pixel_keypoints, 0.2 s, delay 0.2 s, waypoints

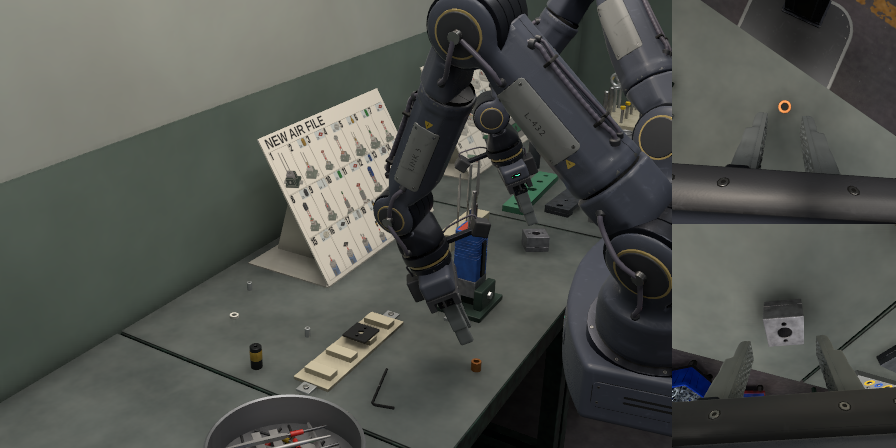R 381 -24 1615, 39 84 37, 0 -40 91, 58. L 193 159 1229, 44 83 34, -7 41 -91, 30. Base. Camera 721, -2 -91 -41

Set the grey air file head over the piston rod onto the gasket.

R673416505 L594558500627668500624642500 B500500500
